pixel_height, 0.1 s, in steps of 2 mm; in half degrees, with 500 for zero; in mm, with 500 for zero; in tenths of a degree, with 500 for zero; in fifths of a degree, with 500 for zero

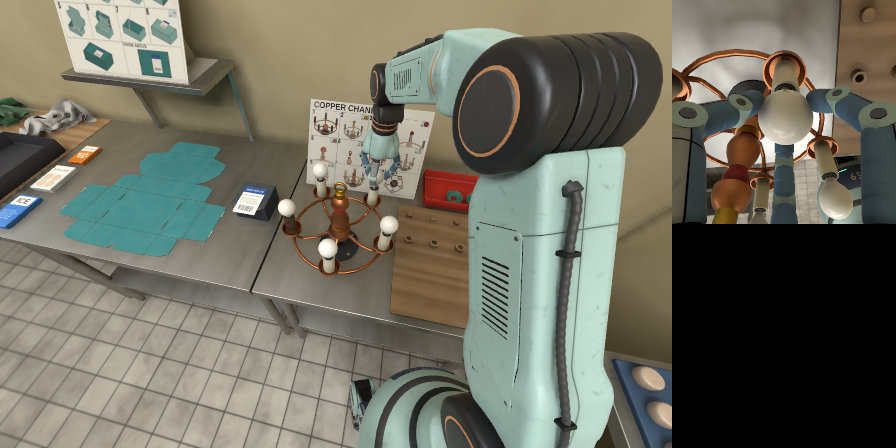R 113 485 519, 0 100 -1, 65 -1 -76, 38, tips 0 -26 145, 24 14 145, -23 13 146. Base. Head -4 54. Camera 1547, 0 81 59, 100 0 0

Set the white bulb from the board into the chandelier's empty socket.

R375176531500531499486t500503499i495497499m505497499 B500500500
